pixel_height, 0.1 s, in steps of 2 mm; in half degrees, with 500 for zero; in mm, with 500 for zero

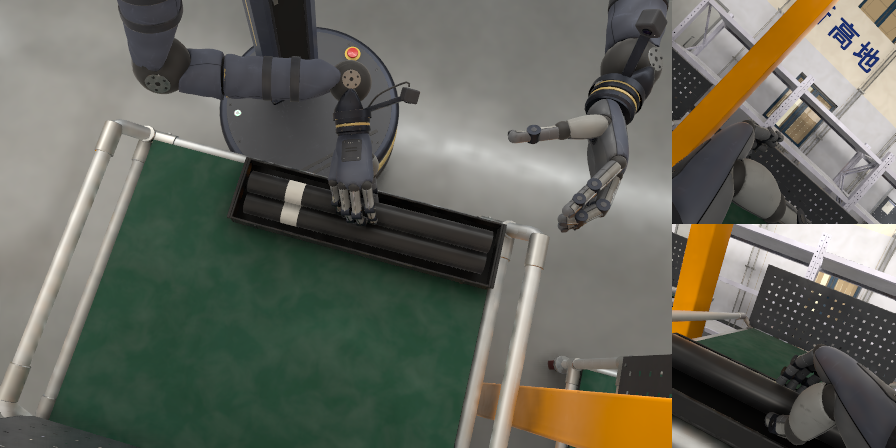R 61 1010 277, 22 80 -56, -18 -53 -83, 34, tips 16 20 125, 21 69 126, 3 70 125, -13 69 121, -27 68 110. L 242 657 224, -93 -2 -37, -36 27 89, 96, tips 15 12 123, 21 -106 124, 4 -106 125, -13 -107 122, -28 -104 102. Camera 1865, 0 97 24, 100 0 0

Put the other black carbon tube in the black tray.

R369212426500500500485t499521496i500491498m500495498r501497500l501498500 L543171604
